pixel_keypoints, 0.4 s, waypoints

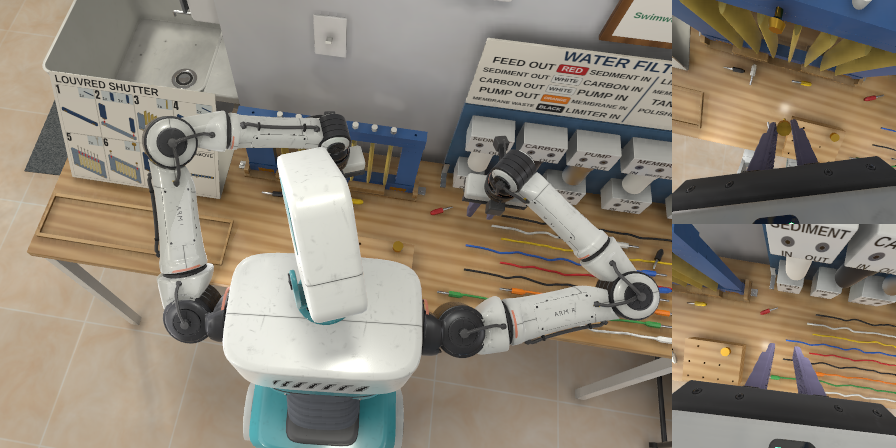R 330 -28 1252, 2 27 96, 99 15 -6, 34. L -7 -63 1279, 0 42 91, 97 -21 10, 26. Base. Camera 2106, 0 -42 -91

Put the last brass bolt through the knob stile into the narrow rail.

R656455500 L457352469467392474455405469 B500500500
